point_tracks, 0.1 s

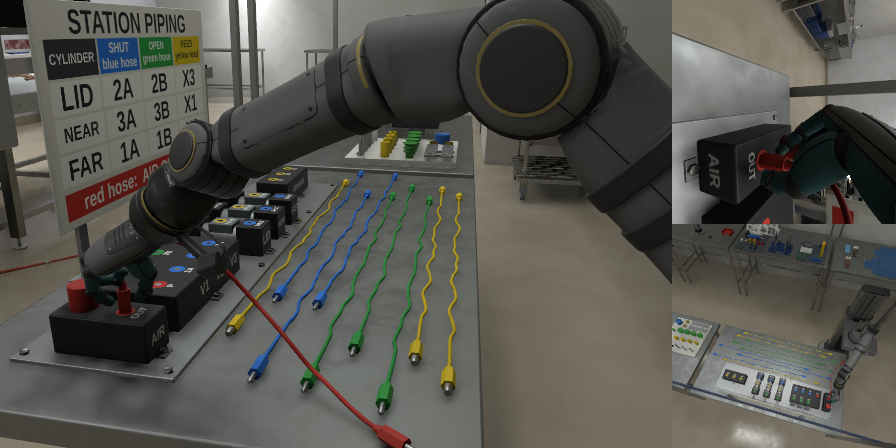R -240 82 666, -12 65 75, -96 11 -25, 11, tips 13 23 104, 13 56 106, 6 37 62. Base. Camera 357, 0 -95 -31
0: (104.5, 227.7, 0.576)
1: (137.2, 293.7, 0.670)
2: (108.2, 297.6, 0.663)
3: (0.013, 0.023, 0.104)
4: (0.013, 0.056, 0.106)
5: (0.006, 0.037, 0.062)
base: (0.000, 0.000, 0.000)

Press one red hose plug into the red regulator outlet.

0: (97.1, 224.4, 0.574)
1: (135.4, 291.3, 0.668)
2: (106.6, 294.2, 0.662)
3: (0.013, 0.022, 0.104)
5: (0.005, 0.037, 0.062)
